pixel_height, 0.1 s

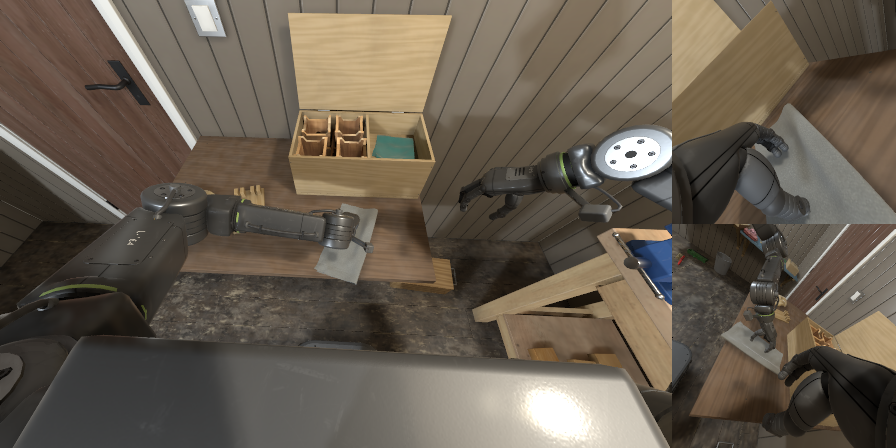R 293 372 269, 0 100 1, -89 0 46, 43, tips 12 12 104, 19 67 105, 5 67 106, -8 33 56, -18 33 50. L 42 584 331, 0 100 0, -32 0 -95, 59, tips 13 -3 104, 20 -75 105, 6 -75 105, -9 -34 55, -18 -33 50. Base. Head 3 57. Camera 613, 0 84 54, 100 0 0

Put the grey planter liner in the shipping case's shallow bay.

R479209241500500500499t500499500i500500500m500500500r500500500l500500500 L349237015500500500500t500500500i500501500m500500500r500500500l501500499 B500500500
